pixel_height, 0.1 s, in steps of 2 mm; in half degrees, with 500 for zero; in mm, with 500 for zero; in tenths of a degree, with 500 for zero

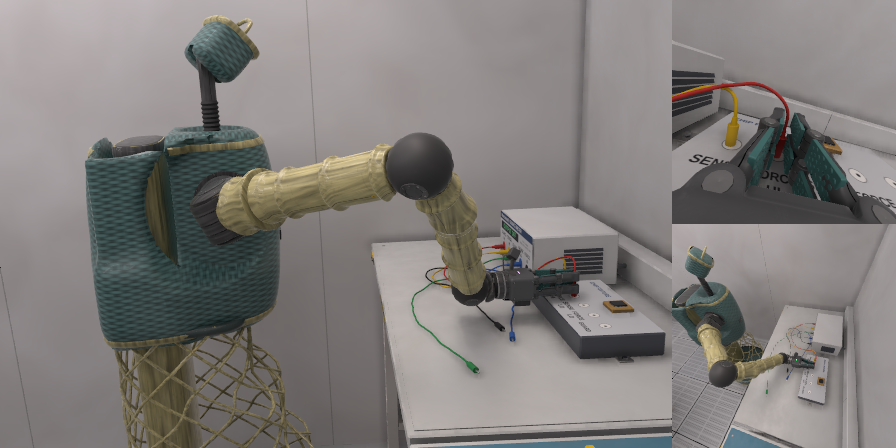R 515 504 1394, 100 -1 0, 0 0 -100, 11. Base. Camera 1441, -1 24 97, 100 5 0

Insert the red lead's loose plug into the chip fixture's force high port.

R569280468500500500518 B500500500
